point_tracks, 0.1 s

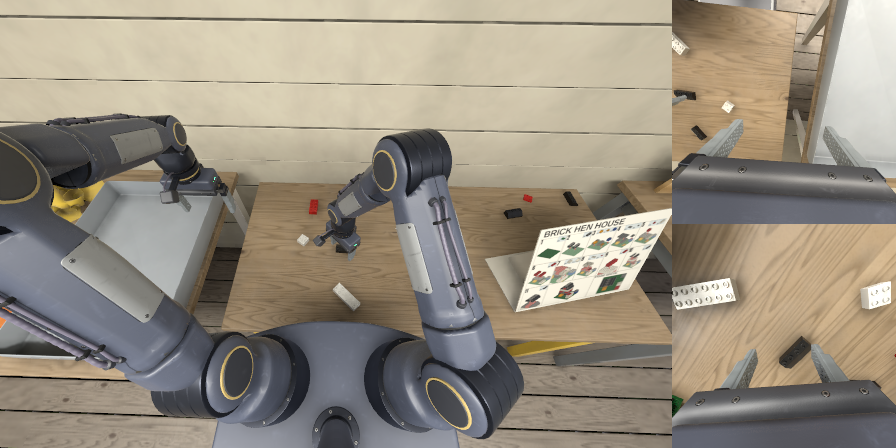R 21 85 857, 0 56 83, -67 -62 42, 73. L -333 -45 661, 0 55 83, -100 -2 1, 110. Base. Camera 835, 0 -55 -83
0: (342.0, 229.1, 0.757)
1: (350.8, 257.2, 0.838)
2: (332.2, 239.1, 0.876)
10: (185.9, 173.3, 0.561)
11: (183.8, 205.6, 0.662)
12: (233.0, 206.5, 0.661)
base: (0.000, 0.000, 0.000)

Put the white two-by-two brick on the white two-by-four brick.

0: (323.5, 222.2, 0.777)
1: (334.7, 249.2, 0.860)
2: (314.9, 233.6, 0.894)
10: (186.0, 173.3, 0.561)
11: (183.9, 205.5, 0.662)
12: (233.1, 206.5, 0.661)
